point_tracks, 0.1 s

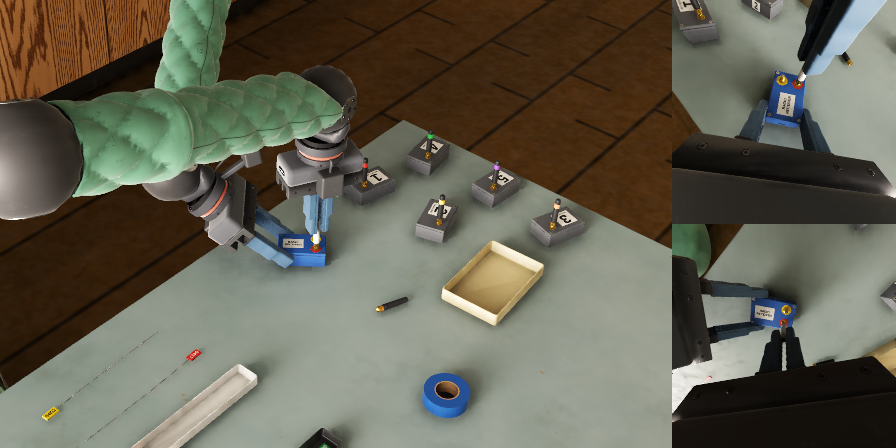R -27 -2 1593, -5 77 63, 91 -23 35, 7. L -76 33 1636, 73 52 44, 1 63 -78, 44. Camera 1879, 5 -77 -63
0: (319.5, 153.1, 1.517)
1: (307.6, 223.9, 1.588)
2: (325.1, 219.6, 1.598)
10: (219.1, 201.9, 1.584)
11: (282.7, 259.8, 1.611)
12: (283.6, 231.5, 1.661)

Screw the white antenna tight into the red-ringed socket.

0: (320.0, 153.0, 1.517)
1: (309.7, 221.2, 1.593)
2: (323.8, 222.0, 1.593)
10: (219.8, 202.2, 1.584)
11: (283.3, 257.8, 1.615)
12: (284.1, 233.8, 1.658)
